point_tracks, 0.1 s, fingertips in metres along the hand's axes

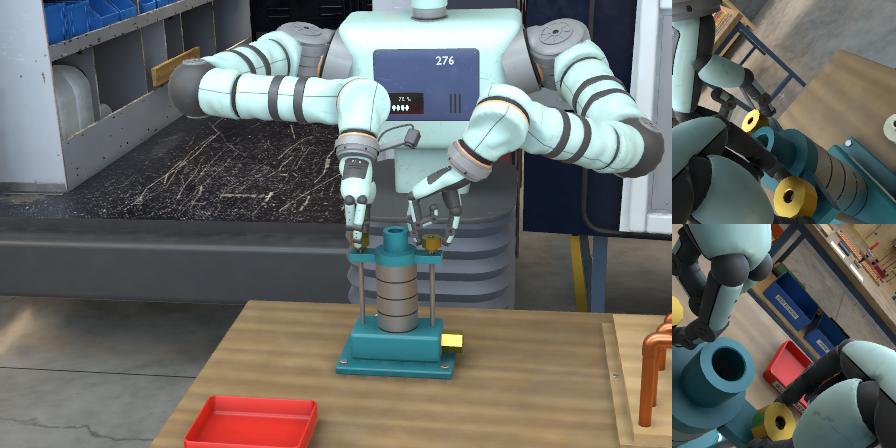R 36 20 1432, 4 94 33, -22 33 -92, 16, tips 13 20 104, 12 59 105, 5 38 53. L 139 20 1412, 5 95 31, 97 2 -22, 15, tips 11 -21 104, 12 -61 105, 6 -38 52. Base. Camera 673, -4 -95 -32
0: (357.2, 156.5, 1.393)
1: (362.5, 232.4, 1.449)
2: (357.6, 240.8, 1.416)
3 thumb: (0.013, 0.020, 0.104)
4 index: (0.012, 0.059, 0.105)
5 middle: (0.005, 0.038, 0.053)
10: (430.5, 155.6, 1.374)
11: (445.0, 237.3, 1.408)
12: (420.2, 236.8, 1.416)
13 thumb: (0.011, -0.021, 0.104)
14 index: (0.012, -0.061, 0.105)
15 middle: (0.006, -0.038, 0.052)
base: (0.000, 0.000, 0.000)

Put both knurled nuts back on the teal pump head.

0: (356.3, 156.4, 1.393)
1: (355.5, 232.0, 1.451)
2: (363.2, 240.9, 1.414)
3 thumb: (0.013, 0.016, 0.104)
4 index: (0.012, 0.062, 0.105)
5 middle: (0.005, 0.037, 0.053)
10: (430.2, 155.4, 1.373)
11: (445.0, 234.9, 1.416)
12: (418.7, 238.5, 1.407)
13 thumb: (0.011, -0.019, 0.104)
14 index: (0.012, -0.063, 0.105)
15 middle: (0.005, -0.037, 0.053)
